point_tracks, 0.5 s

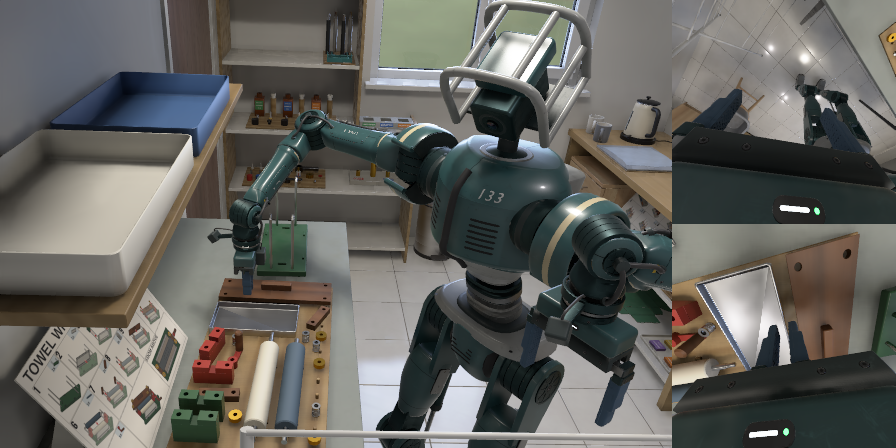R -222 160 1419, -5 88 47, 2 -47 88, 14. L 300 210 738, -4 88 47, -53 -42 74, 110. Base. Camera 887, 4 -88 -47
0: (245.7, 245.4, 1.363)
1: (246.0, 290.3, 1.404)
2: (248.1, 282.7, 1.434)
10: (586.3, 309.1, 0.682)
11: (524.8, 354.3, 0.786)
12: (607.3, 416.7, 0.690)
base: (0.000, 0.000, 0.000)

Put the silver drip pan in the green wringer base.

0: (246.4, 261.9, 1.385)
1: (246.8, 305.9, 1.426)
2: (248.9, 298.1, 1.456)
10: (586.5, 309.2, 0.682)
11: (524.9, 354.4, 0.786)
12: (607.3, 416.8, 0.690)
